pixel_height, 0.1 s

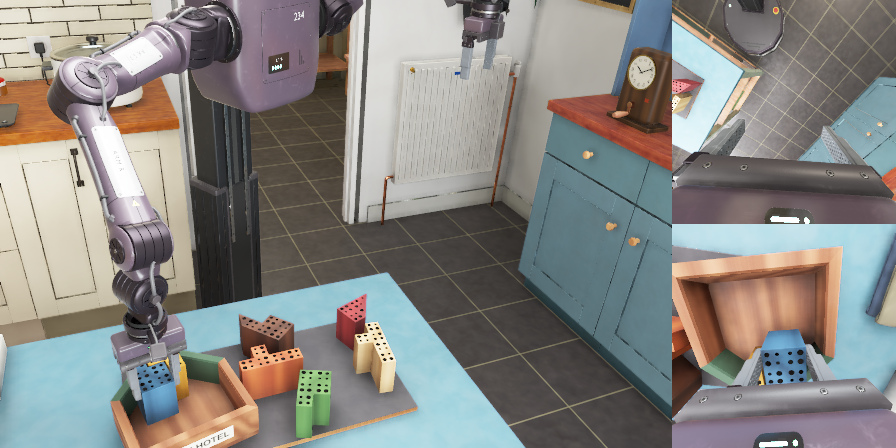R -291 772 760, 0 100 0, -84 0 -55, 58. L 347 373 1402, 0 100 0, 62 0 79, 110. Camera 869, 2 50 87, 100 -3 0

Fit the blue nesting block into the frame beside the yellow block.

R155383096500500500515 L476068496500500500500
